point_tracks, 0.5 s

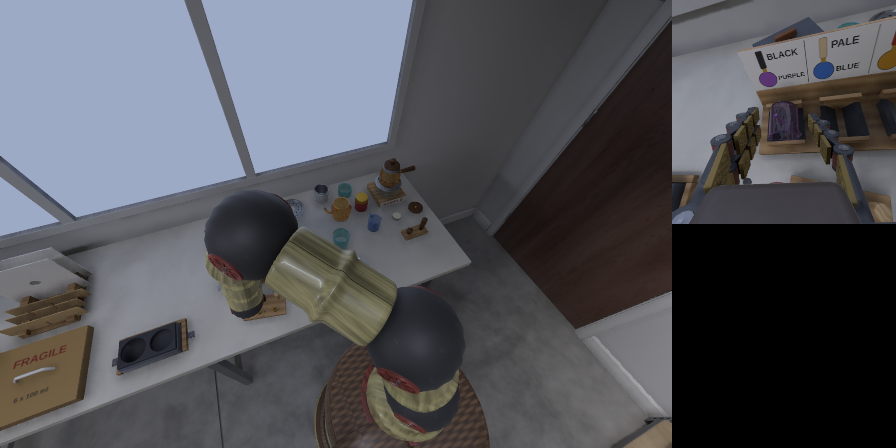R -342 169 932, -42 -10 90, 90 -18 40, 65. Base. Camera 1807, 0 -60 -80
0: (239.4, 282.1, 0.824)
1: (222.8, 275.0, 0.915)
2: (248.5, 268.7, 0.949)
base: (0.000, 0.000, 0.000)

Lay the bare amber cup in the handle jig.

0: (259.4, 270.4, 0.812)
1: (239.1, 276.1, 0.898)
2: (268.2, 269.5, 0.940)
